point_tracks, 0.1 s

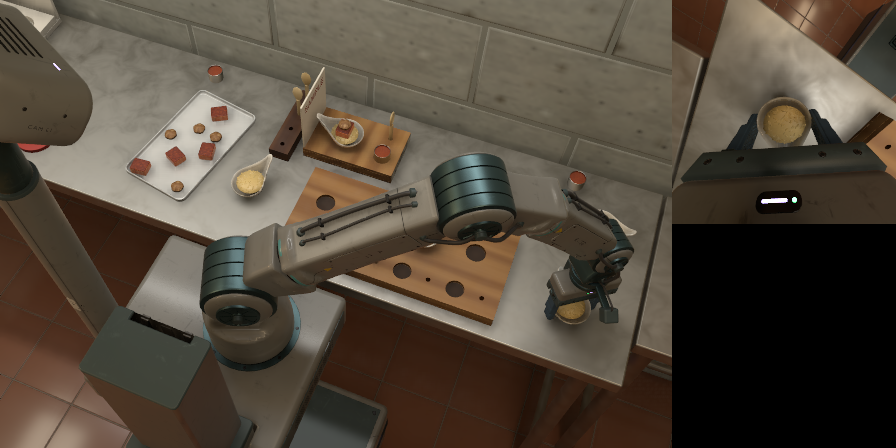R 433 154 1373, 2 54 84, -97 21 -11, 71. Base. Camera 1279, -1 -53 -85
0: (586.7, 275.3, 1.272)
1: (592.4, 300.9, 1.378)
2: (546.4, 311.8, 1.368)
base: (0.000, 0.000, 0.000)

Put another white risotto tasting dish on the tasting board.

0: (580.4, 263.7, 1.257)
1: (586.1, 291.8, 1.362)
2: (540.6, 300.0, 1.355)
